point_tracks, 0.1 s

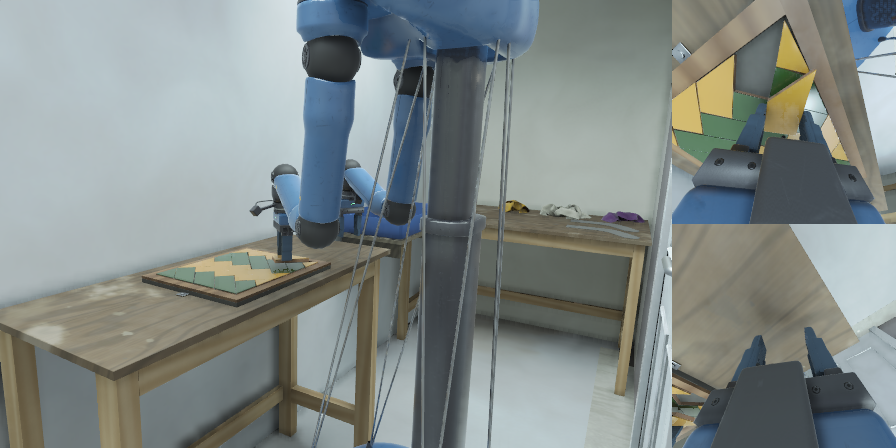R 46 31 1717, -2 98 18, 88 -7 47, 57. L -149 87 1399, -2 98 17, 31 17 -93, 49. Base. Camera 388, 2 -98 -18
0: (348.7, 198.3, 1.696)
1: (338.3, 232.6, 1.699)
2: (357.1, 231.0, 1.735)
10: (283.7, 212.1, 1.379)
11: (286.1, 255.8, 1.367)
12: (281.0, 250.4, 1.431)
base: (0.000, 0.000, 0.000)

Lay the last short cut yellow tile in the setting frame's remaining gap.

0: (348.7, 198.3, 1.696)
1: (338.4, 232.6, 1.698)
2: (357.1, 231.0, 1.735)
10: (291.2, 211.5, 1.420)
11: (292.8, 253.5, 1.413)
12: (289.4, 248.8, 1.470)
